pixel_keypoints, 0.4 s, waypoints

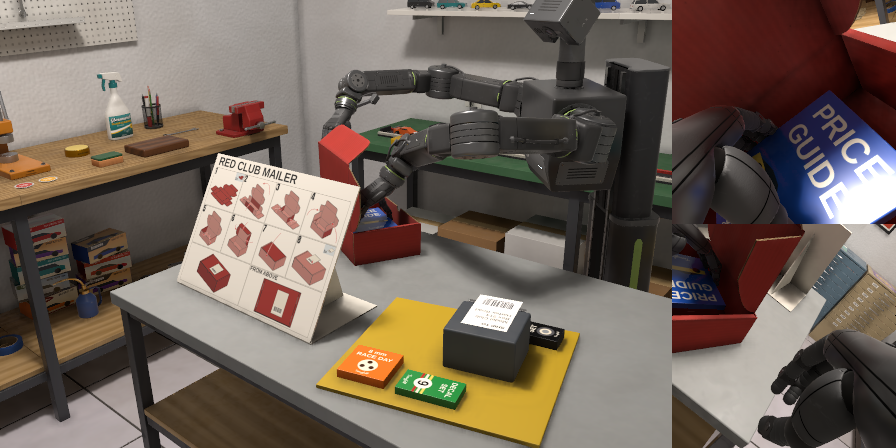R 17 -207 1900, 11 97 22, -62 24 -75, 19, tips 13 23 105, 18 55 105, 3 55 105, -10 56 102, -23 58 92. L 79 -6 1668, 0 89 45, 96 -13 26, 81, tips 13 18 100, 18 -96 101, 4 -95 102, -10 -96 99, -24 -87 86. Base. Camera 645, -4 -93 -36

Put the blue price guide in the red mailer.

R501325500510387502500390498t500500500i501500500m500500500l500501499 L532452511550514510513523508t499479505i499518505m500509501r500503501l500499499 B500500500
